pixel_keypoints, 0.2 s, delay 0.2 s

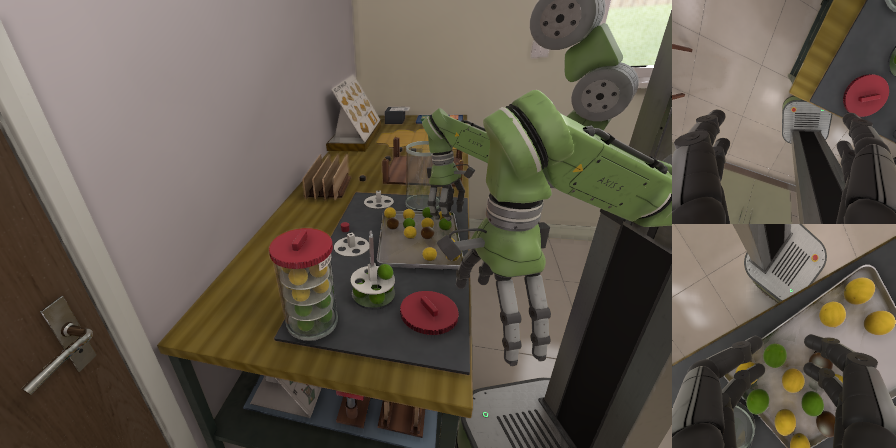R 333 -37 1112, 20 92 35, -70 38 -61, 46, tips 18 -31 146, 18 31 147, -18 31 147, -18 -32 147. L 225 123 529, 8 86 50, -13 -48 87, 126, tips 18 74 147, 18 -74 147, -18 -74 147, -18 74 147. Base. Camera 632, -8 -86 -50

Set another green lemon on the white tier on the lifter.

R607422510619472511605486509t500500501i500500500m500501500r500500500 L670522500
